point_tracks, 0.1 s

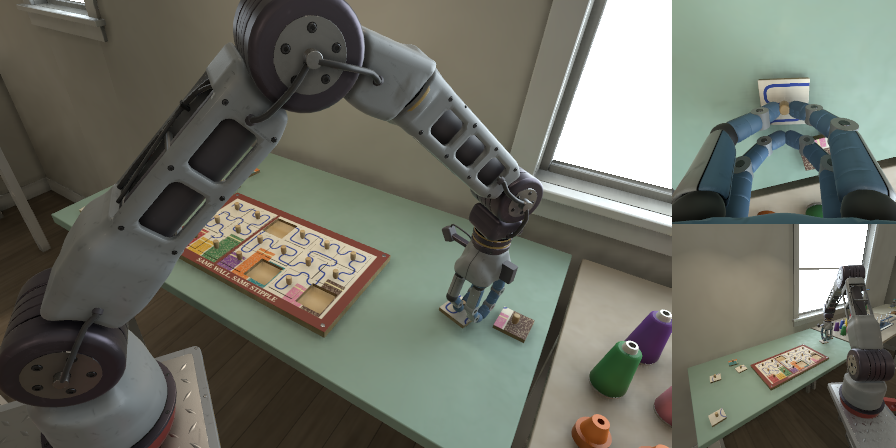R 245 152 768, -1 81 59, 79 -35 50, 6, tips 18 -10 147, 18 12 147, -18 7 146, -18 -4 146. Base. Camera 604, 1 -81 -59
0: (484.6, 256.6, 0.697)
1: (465.5, 310.3, 0.762)
2: (474.6, 303.7, 0.775)
3: (0.018, -0.010, 0.147)
4: (0.018, 0.012, 0.147)
5: (-0.018, 0.007, 0.146)
6: (-0.018, -0.004, 0.146)
base: (0.000, 0.000, 0.000)

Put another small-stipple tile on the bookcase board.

0: (485.2, 254.8, 0.695)
1: (467.0, 308.0, 0.761)
2: (474.0, 303.0, 0.771)
3: (0.018, 0.004, 0.140)
4: (0.018, -0.009, 0.136)
5: (-0.018, -0.011, 0.137)
6: (-0.018, 0.013, 0.137)
